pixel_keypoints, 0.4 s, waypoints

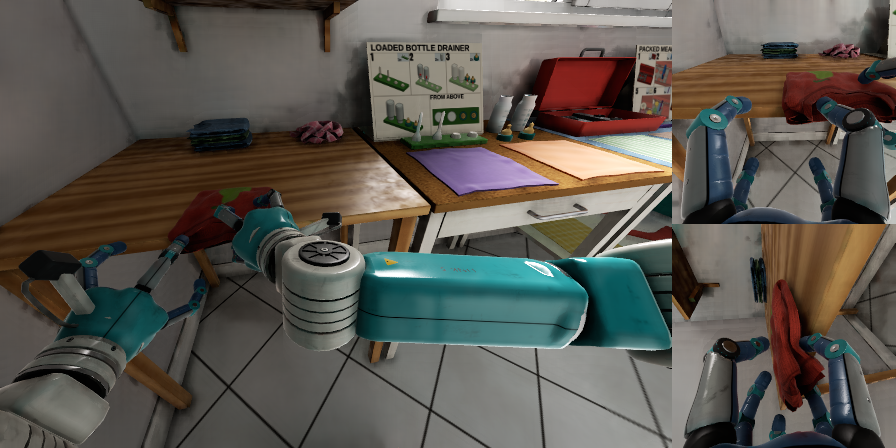R -136 -6 352, -58 -29 76, -47 88 -3, 47, tips 0 -30 123, 29 0 123, 0 30 123, -30 0 123. L -244 63 312, -18 -45 88, 67 -71 -22, 92, tips 0 53 123, 53 0 123, 0 -53 124, -53 0 123. Base. Head -11 37. Camera 996, 0 -80 -60

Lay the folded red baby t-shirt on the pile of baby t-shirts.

R461522552422466511407519500t500500501i501500500m500500500r500500500 L260686500347522499305605502t500500500i500500500m500500500r500500500 B500500500
